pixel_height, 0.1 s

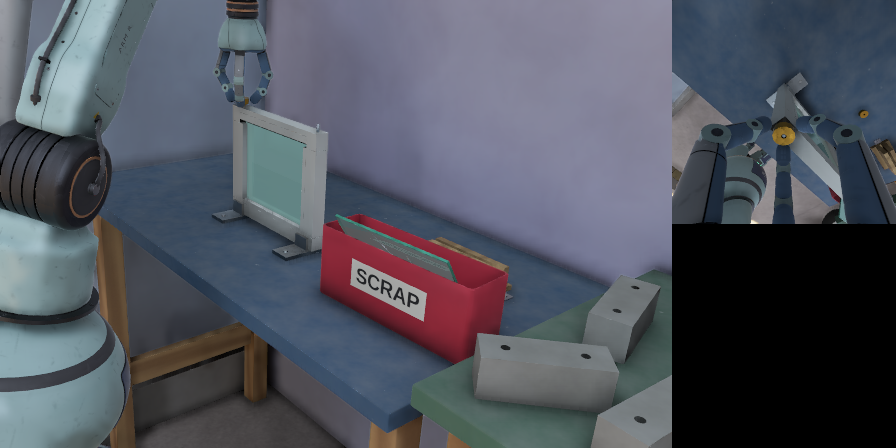R -167 273 1350, 0 100 0, 87 0 -49, 33, tips 0 -25 146, 21 12 146, -22 12 146. Base. Camera 512, 2 36 93, 100 -5 0

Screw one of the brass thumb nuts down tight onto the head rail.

R241096239500442500501t500500501i501500500m500501500
